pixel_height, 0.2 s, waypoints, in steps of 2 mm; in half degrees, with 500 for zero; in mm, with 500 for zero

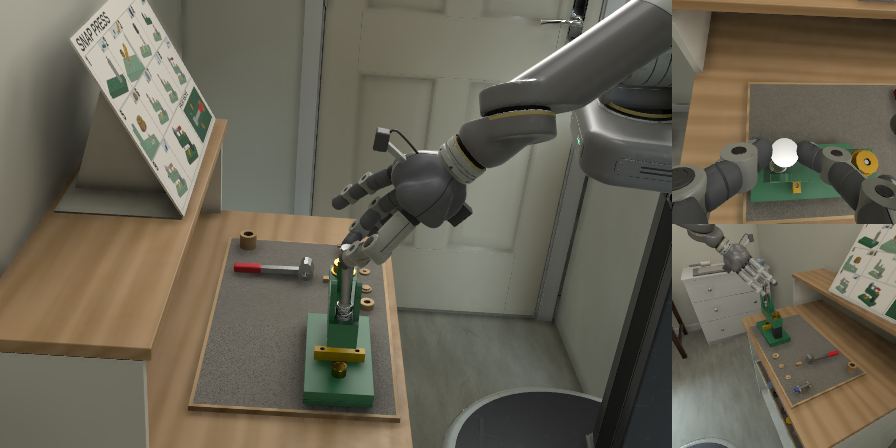R 64 539 976, -65 76 9, 8 -5 100, 17, tips 0 -21 175, 30 95 177, 0 19 178, -30 94 176. Camera 1546, 3 46 89, 100 -7 0

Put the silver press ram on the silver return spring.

R353253498500500500485t500517493i500500500m500474488r500500500
